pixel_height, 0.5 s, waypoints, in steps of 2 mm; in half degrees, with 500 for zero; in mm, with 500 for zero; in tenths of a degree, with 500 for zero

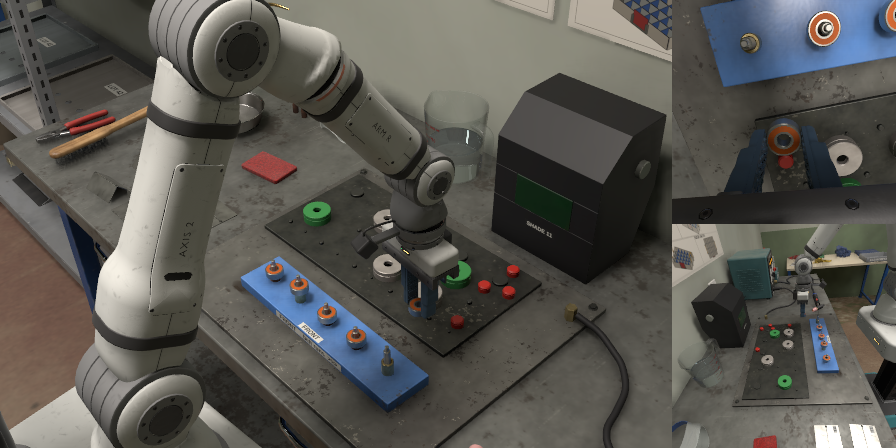R 75 817 872, 1 100 1, -56 0 83, 28. Base. Camera 1823, -3 61 79, 100 5 0

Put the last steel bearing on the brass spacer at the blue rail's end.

R386332504498490500487 B500500500
